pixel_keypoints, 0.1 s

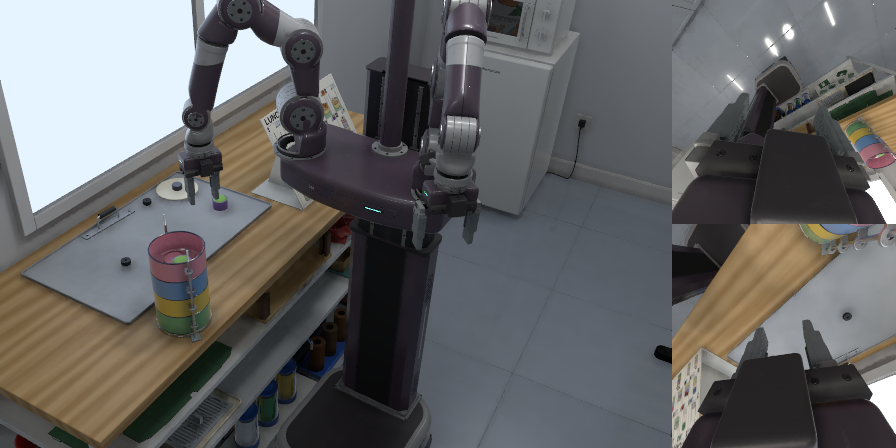R -332 -70 1758, -4 84 55, -87 24 -43, 52. L 208 28 1373, -4 83 56, -97 10 -22, 94. Base. Camera 1174, 4 -83 -56

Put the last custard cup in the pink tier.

R369392537385448537359457537 L613441500578524500632515500 B500500500
